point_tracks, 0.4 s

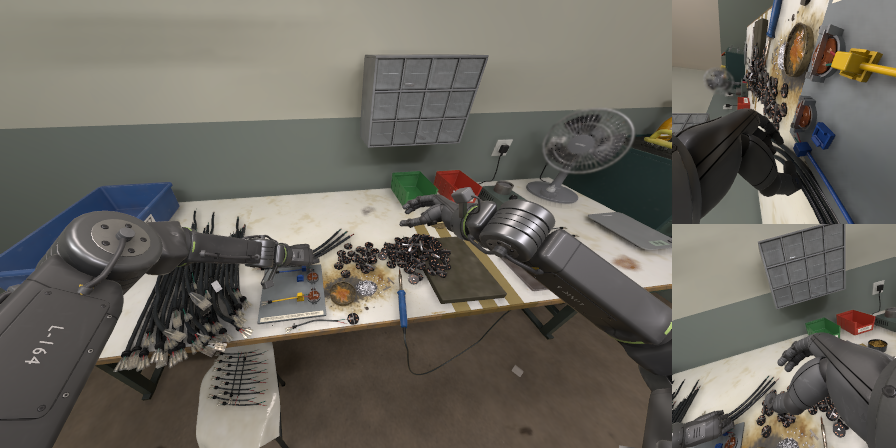R 157 -19 495, -76 23 61, 38 -61 69, 39, tips 13 14 104, 20 65 105, 5 66 105, -8 34 56, -17 33 50. L -103 125 732, -7 26 96, -99 7 -9, 15, tips 14 -20 90, 14 -59 92, 6 -36 62, -9 -34 55, -18 -32 50. Base. Head -8 38. Camera 587, 0 -79 -62
0: (466.4, 198.3, 0.422)
1: (403.6, 222.6, 0.475)
2: (407.8, 206.9, 0.516)
3: (0.013, 0.014, 0.104)
4: (0.020, 0.065, 0.105)
5: (0.005, 0.066, 0.105)
6: (-0.008, 0.034, 0.056)
7: (-0.017, 0.033, 0.050)
10: (300.5, 256.9, 0.617)
11: (298.2, 261.6, 0.731)
12: (308.9, 260.8, 0.734)
13: (0.014, -0.020, 0.090)
14: (0.014, -0.059, 0.092)
15: (0.006, -0.036, 0.062)
16: (-0.009, -0.034, 0.055)
17: (-0.018, -0.032, 0.050)
base: (0.000, 0.000, 0.000)
head: (-0.138, 0.661)

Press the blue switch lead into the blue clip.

0: (466.2, 198.3, 0.422)
1: (403.5, 222.7, 0.475)
2: (407.8, 206.9, 0.516)
3: (0.013, 0.013, 0.104)
10: (302.4, 262.3, 0.627)
11: (298.5, 266.2, 0.740)
12: (309.1, 264.9, 0.744)
13: (0.014, -0.019, 0.091)
17: (-0.018, -0.032, 0.049)
head: (-0.137, 0.661)
